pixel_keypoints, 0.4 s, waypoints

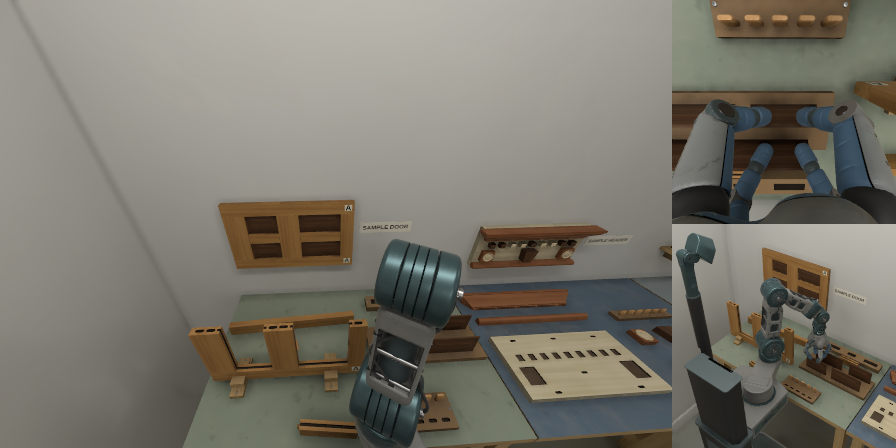R 211 350 702, 0 86 52, -75 -34 57, 47, tips 0 -33 157, 33 0 157, 0 33 157, -33 0 157. Base. Camera 785, 0 -86 -52

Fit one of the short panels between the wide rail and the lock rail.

R571636518573681523557665511t500508500i492500500m500492500r507500500 B500500500
